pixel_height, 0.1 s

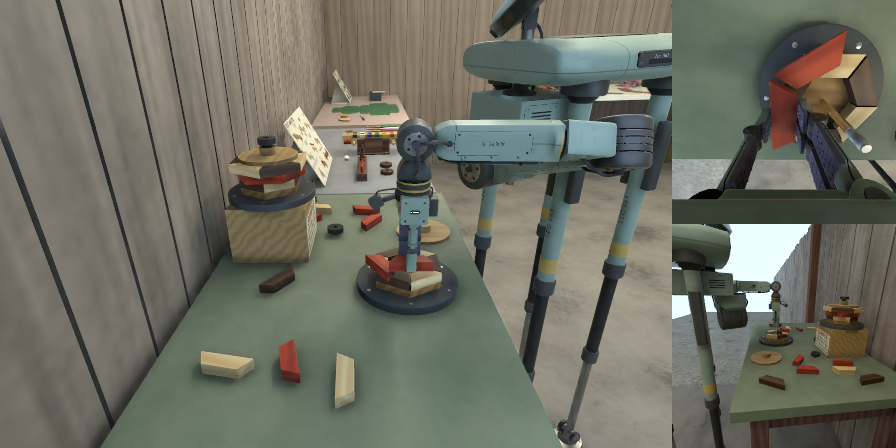R 137 423 742, 0 100 0, 7 0 100, 29. Base. Camera 531, -2 42 91, 100 4 0

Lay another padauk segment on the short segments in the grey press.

R409264090500500500490 B500500500
